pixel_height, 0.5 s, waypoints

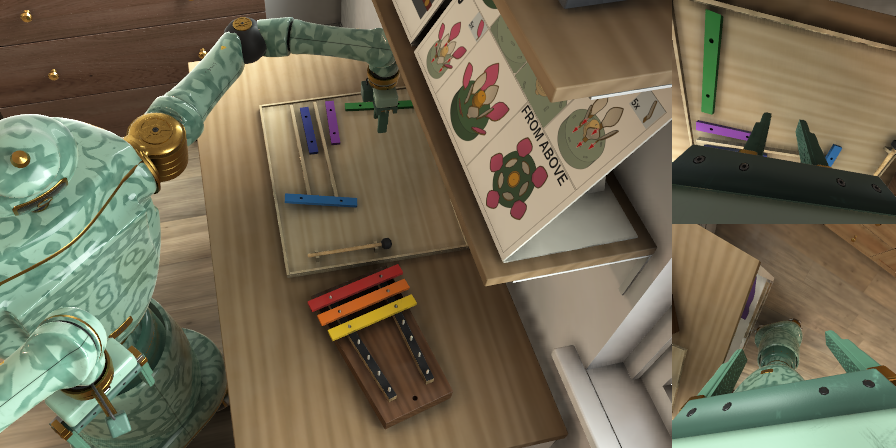R -316 916 327, 0 100 0, -61 0 -79, 110. L 99 1100 1072, 0 100 -1, 15 -1 -99, 36. Base. Camera 1206, 0 82 58, 100 0 0

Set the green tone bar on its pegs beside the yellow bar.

R114409290 L381084087502510499500 B500500500
